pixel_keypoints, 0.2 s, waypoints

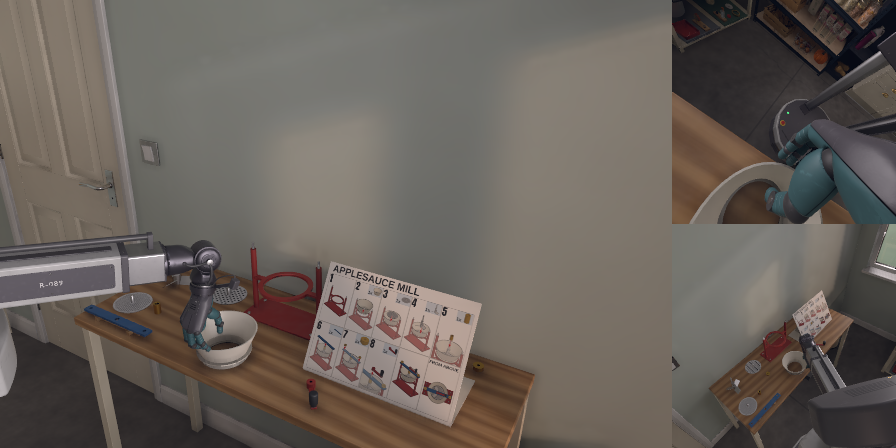R -322 297 1467, 23 69 69, -51 69 -51, 41, tips 15 20 122, 21 76 123, 4 76 123, -12 77 120, -28 78 107. Base. Camera 995, 1 -91 -41

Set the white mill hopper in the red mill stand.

R353630494379653497363686493t500500500i500500500m500500500r500500500l500500500 B500500500
